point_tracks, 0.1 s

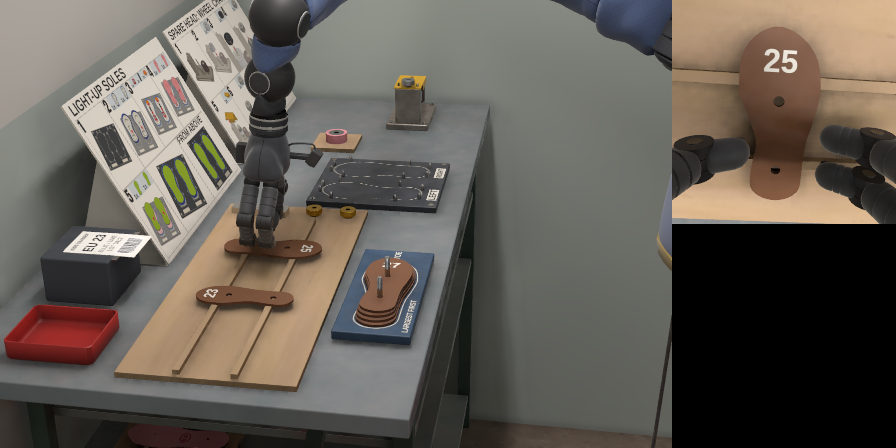R -113 19 1800, -5 91 40, -18 39 -90, 50, tips 0 -37 161, 15 36 163, -15 35 162. Camera 789, -3 -91 -41
0: (266.5, 164.8, 1.751)
1: (269.9, 226.1, 1.832)
2: (259.4, 243.4, 1.768)
3: (0.000, -0.037, 0.161)
4: (0.015, 0.036, 0.163)
5: (-0.015, 0.035, 0.162)

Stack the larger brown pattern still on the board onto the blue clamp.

0: (259.2, 175.9, 1.759)
1: (268.2, 236.0, 1.839)
2: (257.6, 254.5, 1.776)
3: (0.000, -0.037, 0.160)
4: (0.015, 0.036, 0.162)
